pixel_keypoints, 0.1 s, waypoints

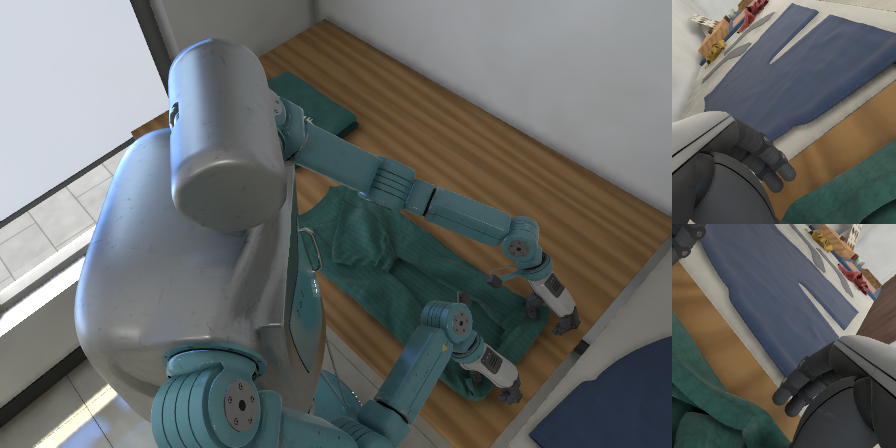R 309 320 1051, 10 61 78, 83 38 -40, 41, tips 15 19 124, 21 74 125, 4 74 125. L 446 207 1126, 10 62 78, -76 -46 46, 41, tips 15 -19 124, 21 -74 125, 4 -75 125. Base. Camera 1888, -6 -59 -80

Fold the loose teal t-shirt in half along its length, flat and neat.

R662691484638718486671741484t500500500m500500500 L719588485693623486724646483t500500500i500500500m500499500 B500500500
